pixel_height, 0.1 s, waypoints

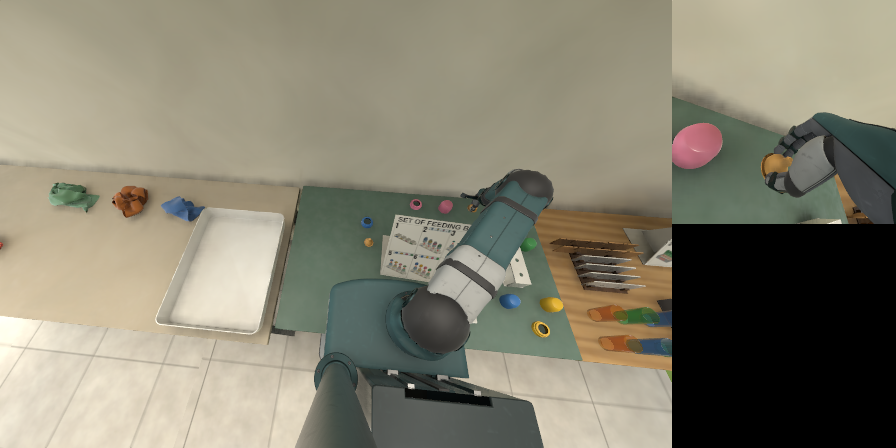R 638 878 557, 6 100 -4, 60 0 80, 27, tips 15 25 124, 24 66 125, 7 68 125. Base. Camera 966, 0 88 47, 100 0 0

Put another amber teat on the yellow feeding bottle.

R475203109500500500485t501511498i499495499m500496499 B500500500
